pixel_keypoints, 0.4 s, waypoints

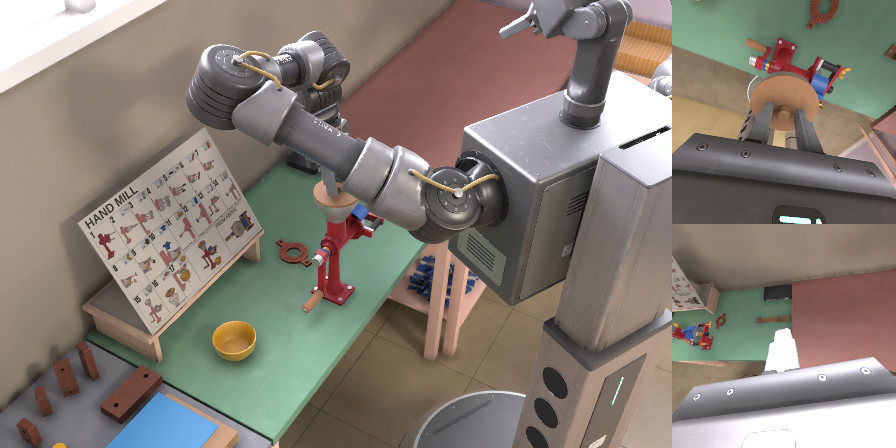R 384 -432 1722, -71 31 64, 36 -61 70, 0. L 0 -79 1521, 18 79 58, 40 -60 70, 31. Base. Camera 1908, 0 -76 -65

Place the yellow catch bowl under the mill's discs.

R715174500667217499669209501 L486345489502415488493433491 B500500500
